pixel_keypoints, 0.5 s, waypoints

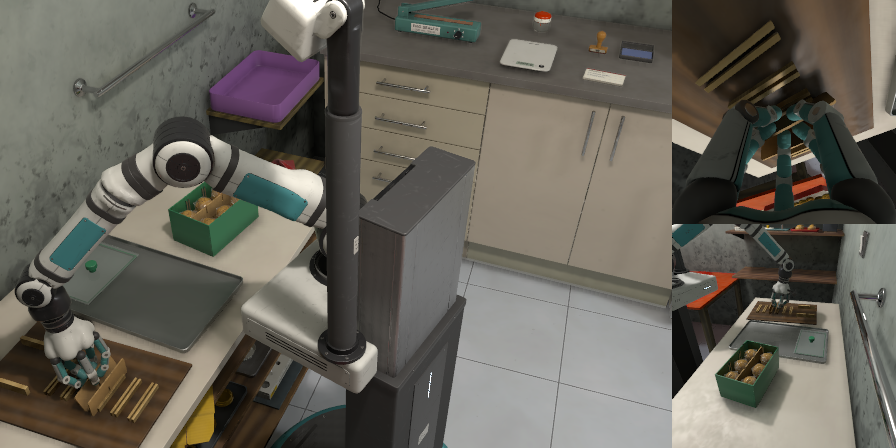R -520 319 1494, 20 80 56, 95 -1 -33, 21, tips 0 -18 147, 18 -6 147, 11 15 147, -11 15 147, -18 -6 147. Base. Camera 1223, 0 -79 -62

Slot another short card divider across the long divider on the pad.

R233662500252723498260723502t500510496i487504493m491488493r508488493l514505493 B500500500
